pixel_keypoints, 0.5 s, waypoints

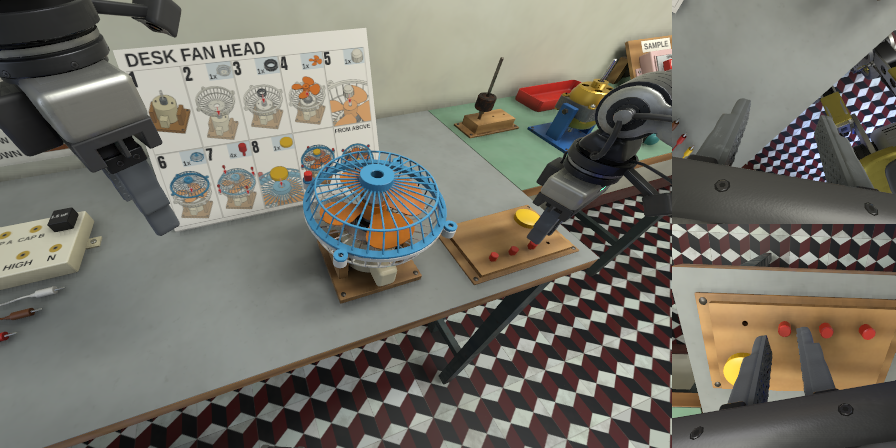R 337 11 476, 0 68 73, -83 41 -38, 24. L -178 -21 272, 0 68 73, 75 49 -45, 58. Base. Head 2 47. Camera 413, 0 -68 -73

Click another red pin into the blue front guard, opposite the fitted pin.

R739444546704517537689533538 L220257500330496500292439500 B500500500 E499500
